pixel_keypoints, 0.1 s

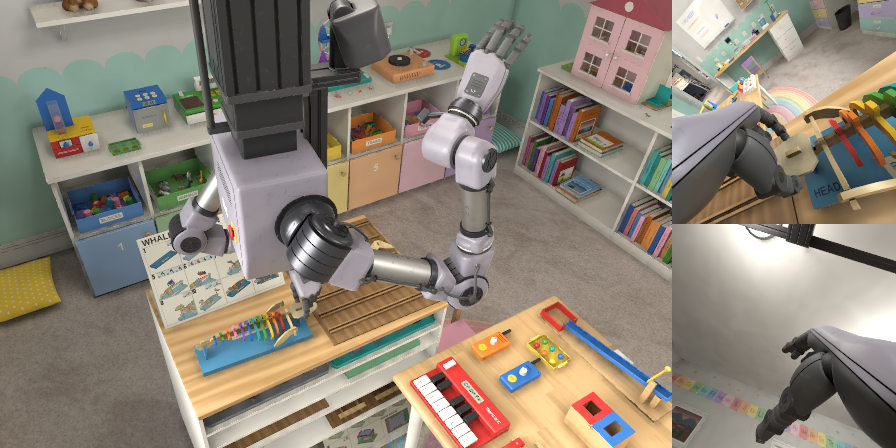R 317 -329 1072, 64 -51 58, 1 -75 -66, 96, tips 15 -12 123, 26 105 124, 5 106 125, -16 106 122, -40 102 103. L -103 260 1713, -2 77 64, -55 -54 63, 34, tips 15 -13 124, 23 -78 126, 5 -45 63, -12 -42 56, -28 -39 51. Base. Camera 1388, 2 -77 -64

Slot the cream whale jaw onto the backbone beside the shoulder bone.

R630280500t500500500i500500500r500500500 L465585502463619499470630504t502487499i499512499m500500500r500500501l500500500 B500500500
